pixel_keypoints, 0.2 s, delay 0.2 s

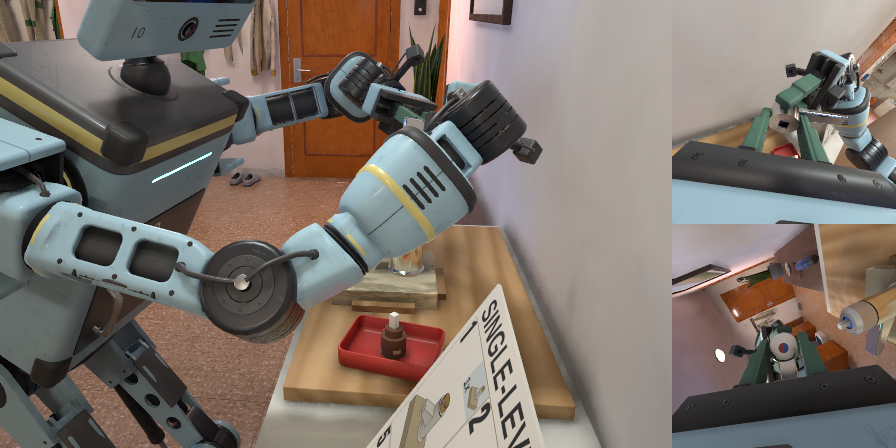R 162 -136 818, 0 -12 99, -13 98 12, 37. L 150 -139 831, 48 51 -71, -81 -5 -58, 36. Base. Camera 470, -1 -93 -36

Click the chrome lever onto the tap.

R626354499609349502607371497 L555318500580355492615366506 B500500500
